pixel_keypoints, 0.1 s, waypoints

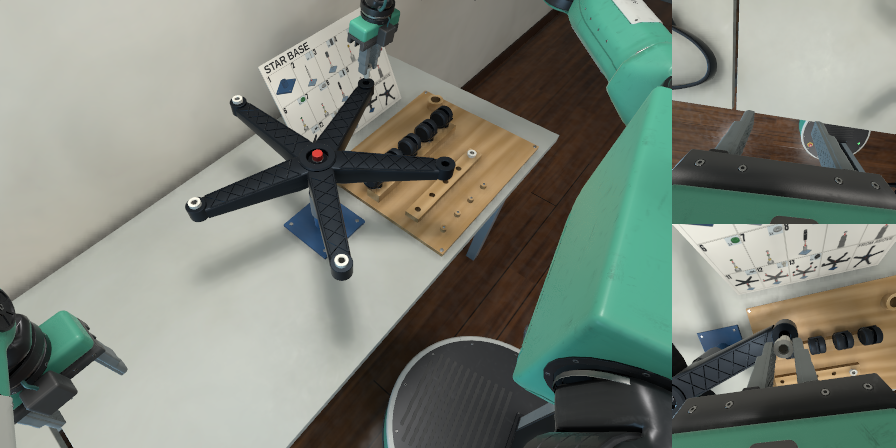R 74 -366 929, -7 51 86, 71 -58 40, 22. L -303 202 488, 4 57 82, 69 -61 39, 72. Base. Camera 843, -3 -57 -82

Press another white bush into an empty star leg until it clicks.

R538193506527268510534263500 L184704500 B500500500
